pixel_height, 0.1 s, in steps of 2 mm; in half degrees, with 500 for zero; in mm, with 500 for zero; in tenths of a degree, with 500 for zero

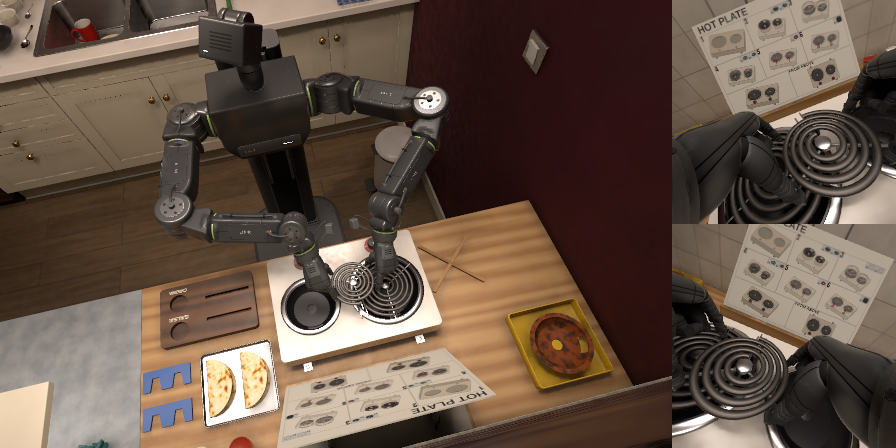R -65 1032 408, 37 93 5, 15 0 -99, 42, tips 7 3 105, 9 79 106, 5 38 53, -8 35 47, -18 35 43. L 36 1033 431, -34 93 -12, -34 0 94, 48, tips 7 1 105, 9 -80 106, 5 -37 53, -8 -34 48, -18 -34 43. Base. Camera 2030, -5 87 50, 100 6 0

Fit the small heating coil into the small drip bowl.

R314285499500500500484t506519500i504482502m500500500r500500500l500500499 L348277499499502501485t510480502i504523501m500500500r500499499l500499500 B500500500
